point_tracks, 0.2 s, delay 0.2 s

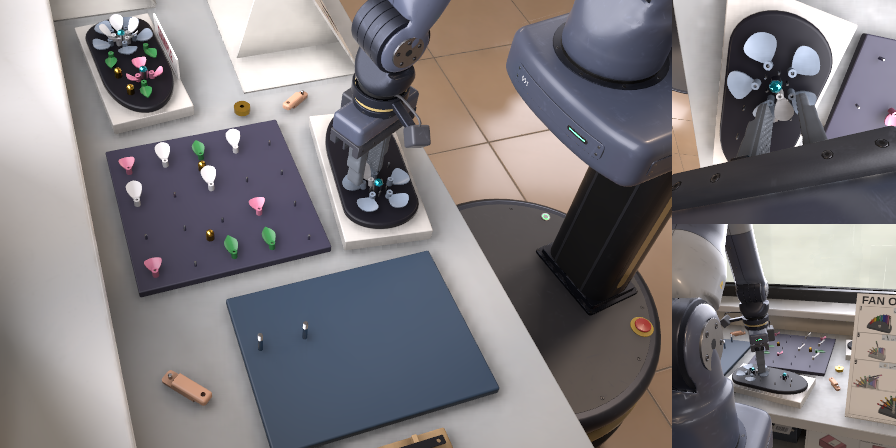R 40 -75 1045, -10 62 78, -68 53 -50, 29. Base. Camera 815, 7 -63 -77
0: (376.9, 100.4, 0.951)
1: (376.5, 157.9, 1.057)
2: (352.3, 175.8, 1.033)
base: (0.000, 0.000, 0.000)

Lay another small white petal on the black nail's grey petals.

0: (377.1, 99.6, 0.950)
1: (375.9, 157.9, 1.056)
2: (353.4, 174.5, 1.033)
